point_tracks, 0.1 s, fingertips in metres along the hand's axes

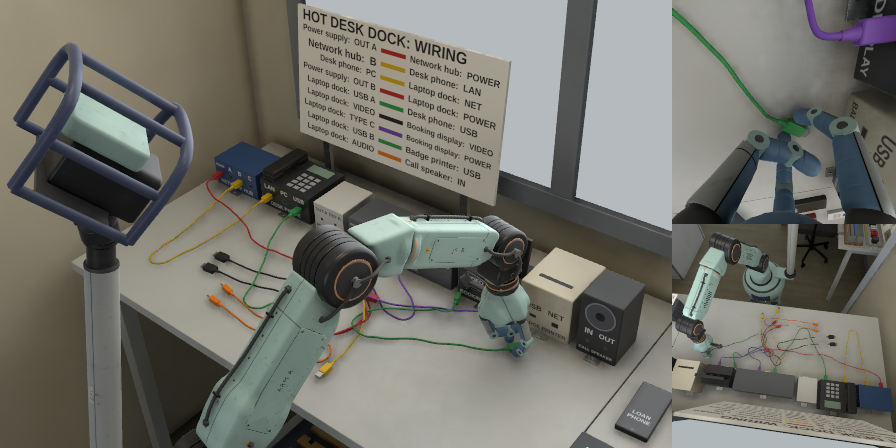R 326 230 1648, 17 79 59, 97 -25 5, 31, tips 0 29 102, 19 11 147, -18 11 147. Base. Camera 1179, -7 -81 -58
0: (502.3, 296.9, 1.578)
1: (493.2, 347.0, 1.647)
2: (518.9, 340.0, 1.650)
3 thumb: (0.000, 0.029, 0.102)
4 index: (0.019, 0.011, 0.147)
5 middle: (-0.018, 0.011, 0.147)
base: (0.000, 0.000, 0.000)

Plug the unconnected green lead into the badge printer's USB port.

0: (502.3, 296.9, 1.578)
1: (494.0, 346.8, 1.647)
2: (518.1, 340.2, 1.649)
3 thumb: (0.000, 0.029, 0.103)
4 index: (0.016, 0.009, 0.147)
5 middle: (-0.015, 0.009, 0.147)
